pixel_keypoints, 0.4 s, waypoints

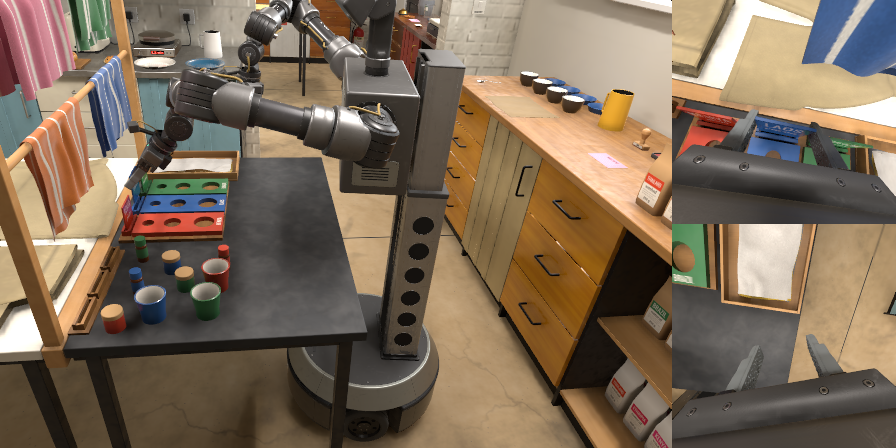R -295 -358 1608, -16 85 51, -48 -51 71, 61. L -553 -126 1319, -70 65 30, -13 -53 84, 70. Base. Camera 722, 5 -85 -52

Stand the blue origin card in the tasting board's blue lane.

R413285500 L324389504301424501295444506 B500500500
